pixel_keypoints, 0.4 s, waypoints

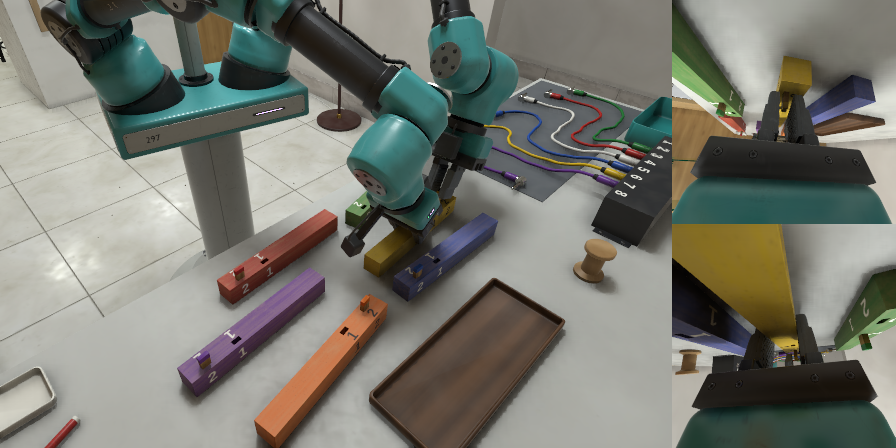R 123 3 717, 31 45 84, -75 -43 51, 30. L 177 -60 755, -29 90 32, 75 42 -50, 14. Camera 489, 1 -77 -64

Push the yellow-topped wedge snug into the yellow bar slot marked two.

R560445501581506511569497491 L628330476606440482596432473
